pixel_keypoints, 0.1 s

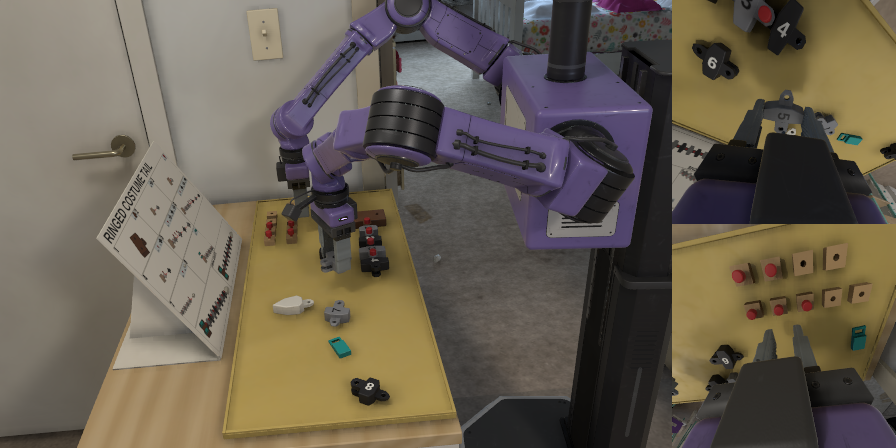R -77 -36 1436, 8 88 48, -7 -47 88, 27. L 0 65 1219, 7 87 48, 44 40 -80, 54. Base. Camera 1500, -8 -87 -48

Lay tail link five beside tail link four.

R448400524453479522454464525 L514468493532555505506545480 B500500500
